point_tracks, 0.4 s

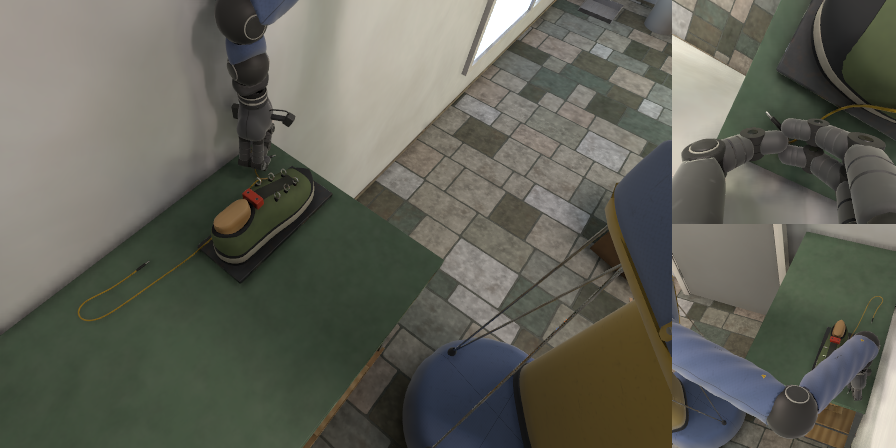R -180 -157 1000, -6 54 84, -23 81 -54, 0, tips 0 -7 159, 15 6 161, -15 5 159. Base. Camera 792, 5 -54 -84
0: (255.2, 120.4, 0.900)
1: (261.7, 154.8, 1.006)
2: (259.0, 160.8, 0.995)
3: (0.000, -0.007, 0.159)
4: (0.015, 0.006, 0.161)
5: (-0.015, 0.005, 0.159)
base: (0.000, 0.000, 0.000)

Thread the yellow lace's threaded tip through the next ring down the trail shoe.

0: (229.1, 131.2, 0.849)
1: (238.7, 166.4, 0.955)
2: (235.9, 172.9, 0.944)
3: (0.000, -0.005, 0.157)
4: (0.015, 0.003, 0.159)
5: (-0.015, 0.004, 0.159)
